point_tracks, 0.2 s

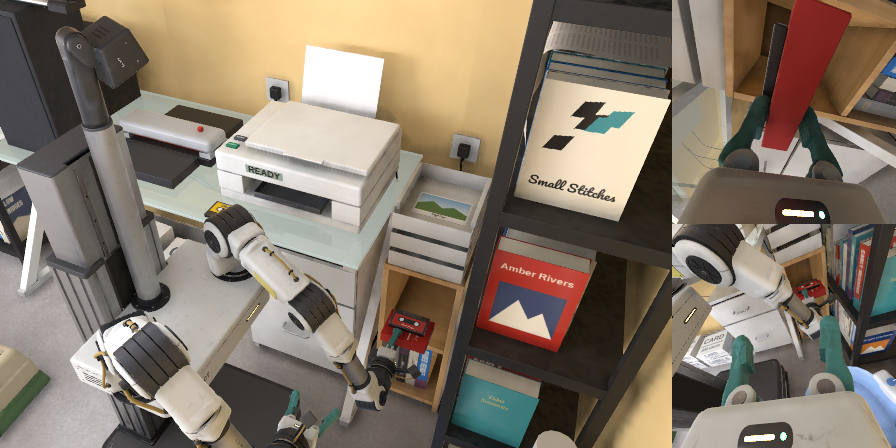R -43 361 1087, 39 -43 82, 91 32 -26, 72. L 162 310 1483, 40 -59 70, 0 77 64, 29. Camera 1694, 1 -77 -64
0: (285.5, 452.0, 0.989)
1: (292.7, 396.1, 1.099)
2: (334.5, 415.1, 1.075)
10: (379.5, 372.3, 1.398)
11: (394.3, 343.4, 1.498)
12: (395.6, 332.0, 1.467)

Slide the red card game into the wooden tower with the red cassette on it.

0: (286.3, 457.9, 1.003)
1: (293.3, 402.1, 1.113)
2: (334.6, 421.1, 1.089)
10: (379.2, 377.2, 1.413)
11: (394.2, 344.9, 1.504)
12: (394.8, 340.4, 1.491)
